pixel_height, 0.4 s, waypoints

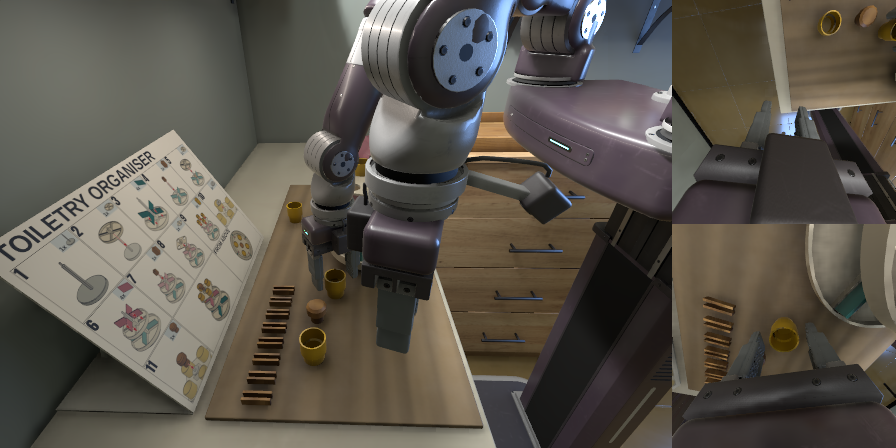R -10 394 465, 0 100 0, 89 0 46, 59. L 53 239 219, 0 100 0, 34 0 94, 36. Base. Camera 449, -1 52 85, 100 2 0

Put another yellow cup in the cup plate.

R334276050501499500500 L398317210 B500500500
